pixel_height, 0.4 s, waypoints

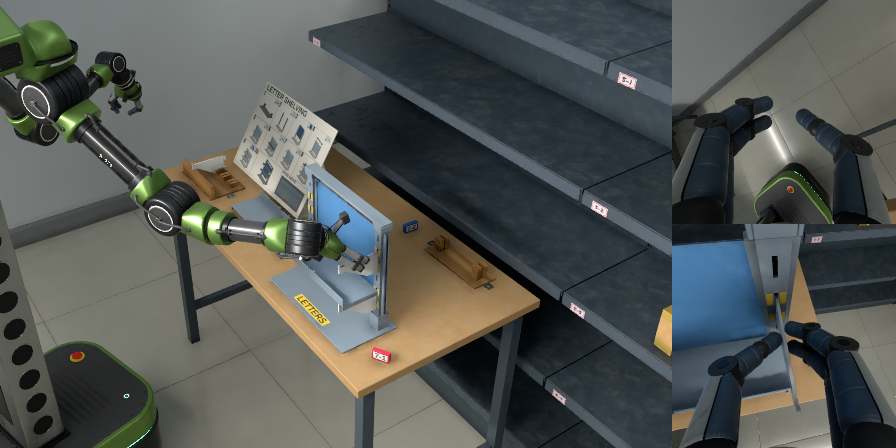R 52 1175 1549, 70 66 28, 45 -11 -88, 3, tips 0 -11 145, 12 9 146, -12 9 147. L -736 1282 2552, -33 84 43, 93 37 -1, 25, tips 0 22 146, 12 -20 146, -12 -20 146. Base. Camera 1421, 0 57 82, 100 0 0

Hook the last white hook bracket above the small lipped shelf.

R350254271500500500522t500489500i500511500m500511500 L123109139500500500501t500500500i500499500m500500500 B500500500
